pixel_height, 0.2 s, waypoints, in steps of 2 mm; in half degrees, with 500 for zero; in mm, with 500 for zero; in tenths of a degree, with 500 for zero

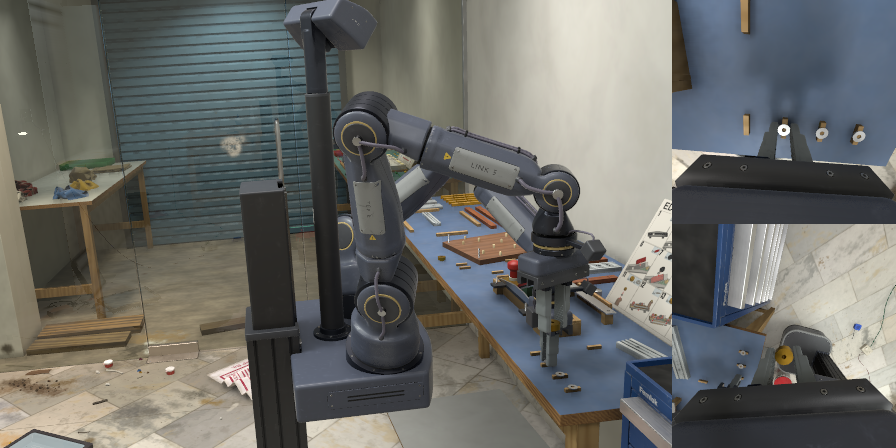R 330 427 979, 0 100 0, -89 1 -45, 25. L 410 619 1236, 0 100 0, 12 0 -99, 17. Base. Camera 1499, -1 24 97, 100 6 0

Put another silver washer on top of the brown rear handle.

R551320536500500500475 L549322474500500499484 B500500500
